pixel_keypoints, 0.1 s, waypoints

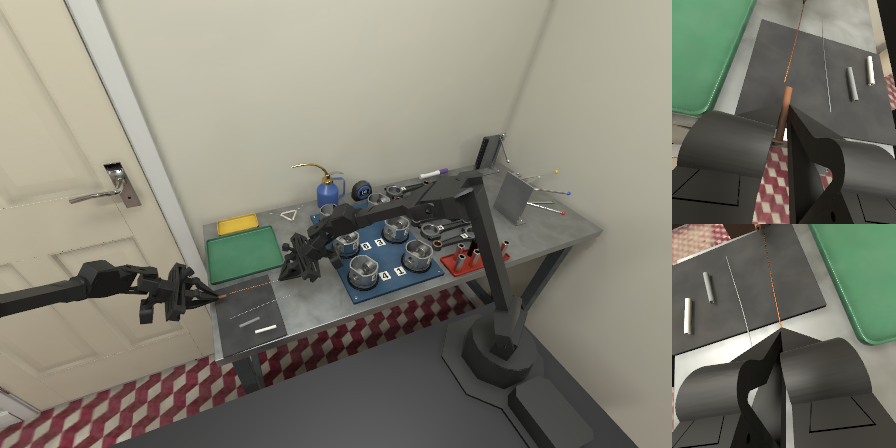R -142 145 843, -65 69 33, -31 -63 71, 0. L -312 188 798, 70 35 62, 34 60 -72, 6. Camera 695, 0 -76 -65

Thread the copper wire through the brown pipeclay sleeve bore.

R474536499447585496446577496 L328593502377613504377605498
